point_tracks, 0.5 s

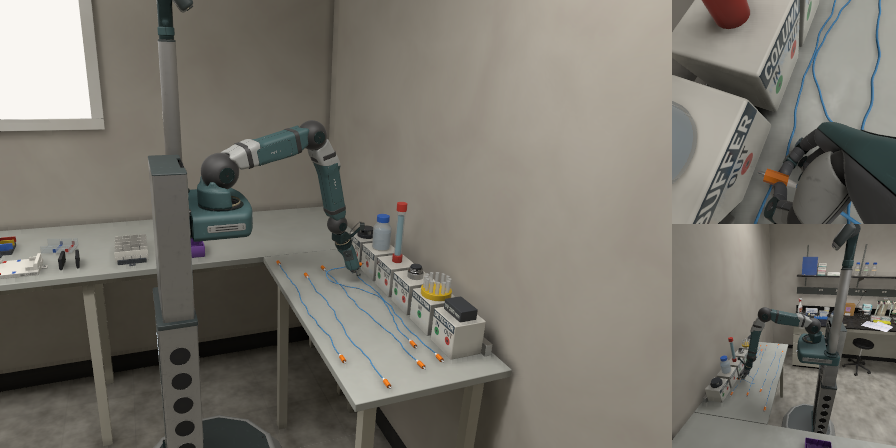R 81 168 2081, 20 33 92, 18 91 -37, 2, tips 18 33 107, 20 56 108, 6 45 63. Camera 897, 4 -94 -34
0: (350.3, 257.2, 1.970)
1: (354.9, 262.8, 2.085)
2: (356.0, 268.1, 2.077)
3: (0.018, 0.033, 0.107)
4: (0.020, 0.056, 0.108)
5: (0.006, 0.045, 0.063)

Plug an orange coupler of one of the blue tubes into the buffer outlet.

0: (354.8, 257.0, 1.974)
1: (359.0, 263.6, 2.088)
2: (359.9, 268.4, 2.080)
3: (0.019, 0.044, 0.101)
4: (0.021, 0.043, 0.100)
